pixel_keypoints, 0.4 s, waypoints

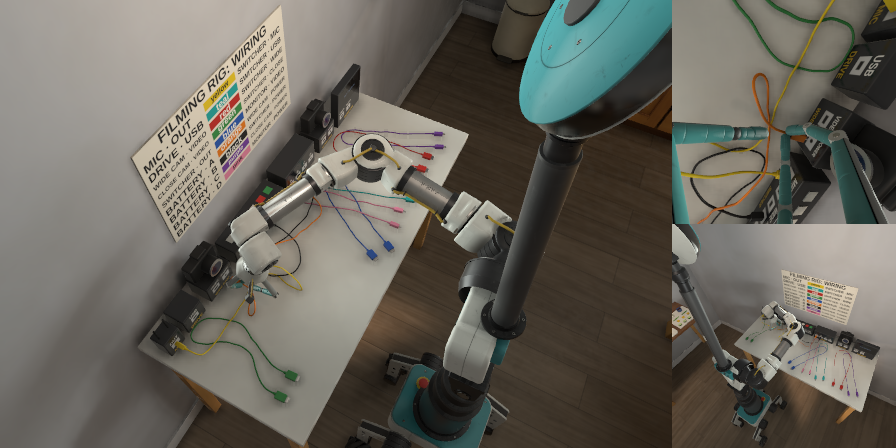R -263 170 1445, -30 34 89, -80 -60 -4, 17, tips 0 -29 167, 8 5 200, -4 5 200. Base. Camera 1367, 0 -53 -85

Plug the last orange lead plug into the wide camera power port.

R410567506411591505398575506t500500500i480496493m523498491 B500500500
